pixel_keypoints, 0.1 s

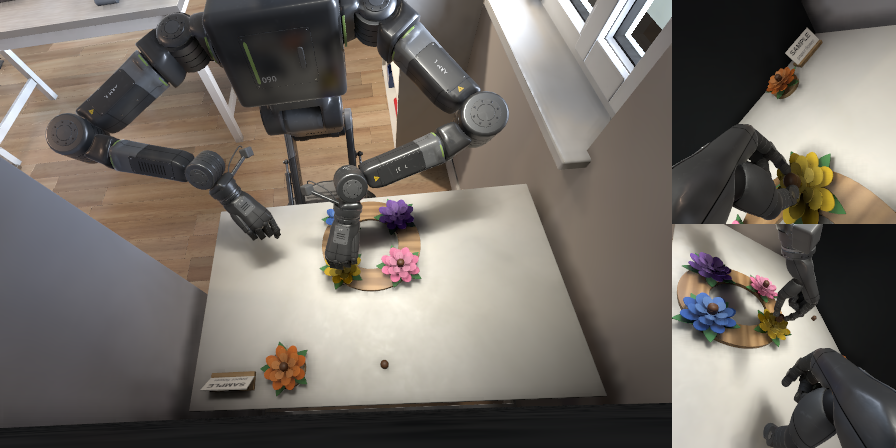R -183 13 896, 12 48 87, 77 51 -39, 32, tips 15 14 124, 15 79 125, 7 43 74, -10 40 66, -22 39 59. L 11 92 860, 13 48 87, 29 -85 43, 6, tips 15 -31 125, 16 -60 125, 6 -45 66, -10 -42 59, -22 -41 53. Base. Camera 868, -12 -48 -87

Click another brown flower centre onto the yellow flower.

R416470500425499498437512502t500500500i500499500m500500500r500500499l501500499 L497522501505547499503557503t500494498i501505499m500501500r500501501l500500500 B500500500
